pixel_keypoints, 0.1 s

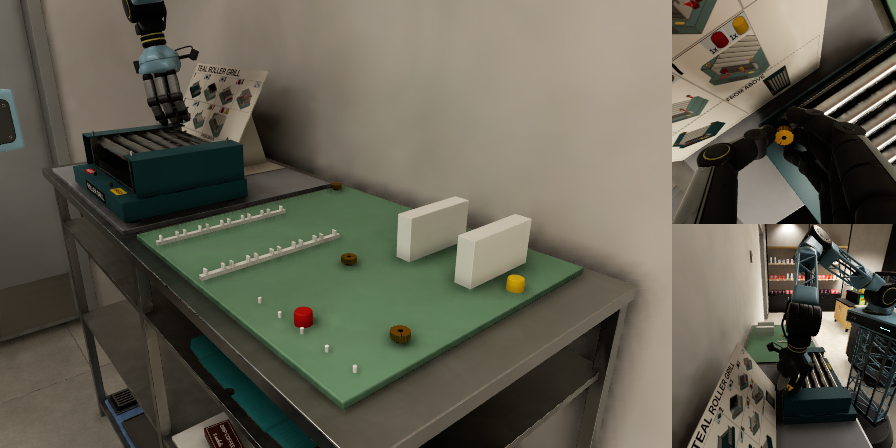R -425 -288 1373, 20 94 29, 3 29 -96, 19, tips 0 -22 176, 30 11 176, 0 20 179, -30 11 176. Base. Camera 384, 0 -93 -36

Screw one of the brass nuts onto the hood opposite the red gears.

R326266500342334495339335505t500507498i500500500m500489496r500501501
